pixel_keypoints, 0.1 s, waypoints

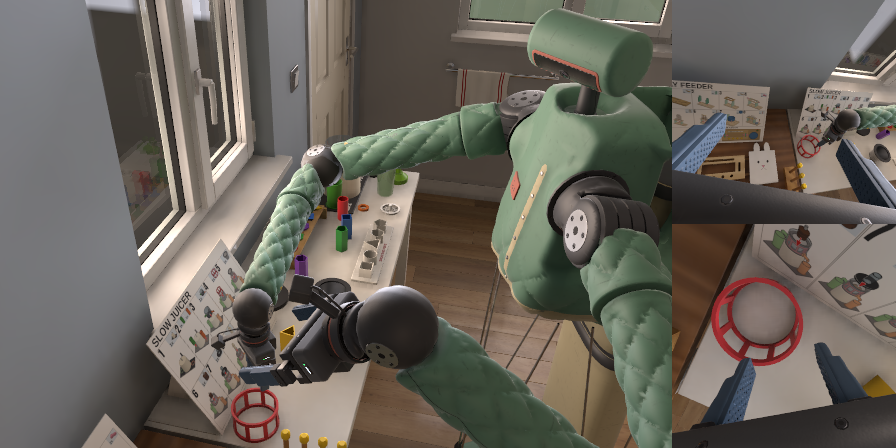R -184 358 1463, -2 84 54, -52 -47 71, 60. L -77 155 810, -68 21 70, 50 -55 66, 110. Base. Camera 1230, 1 -84 -55

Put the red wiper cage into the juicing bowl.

R414700486425772487410738487 L504664500468628500411729500 B500500500
